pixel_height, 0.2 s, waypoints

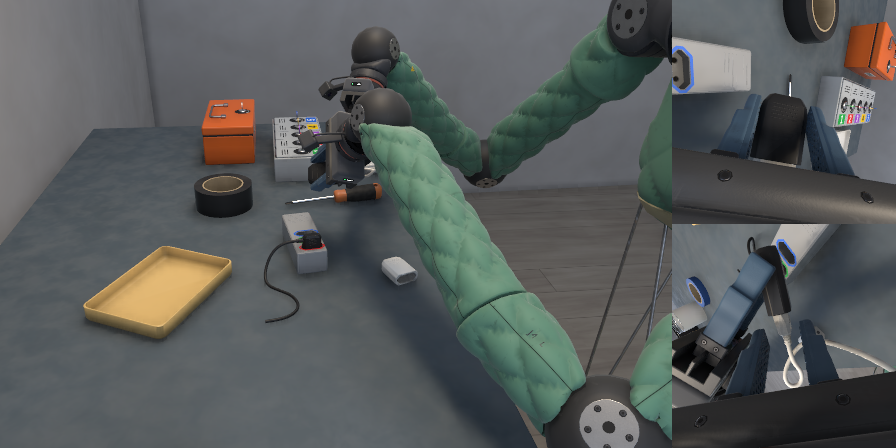R 27 368 992, -22 72 -66, 27 69 67, 29. L -29 393 974, -46 65 61, -1 -69 72, 41. Camera 528, 0 45 89, 100 0 0

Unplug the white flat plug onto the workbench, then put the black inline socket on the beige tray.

R348162150500500500500 L318171135500500500490
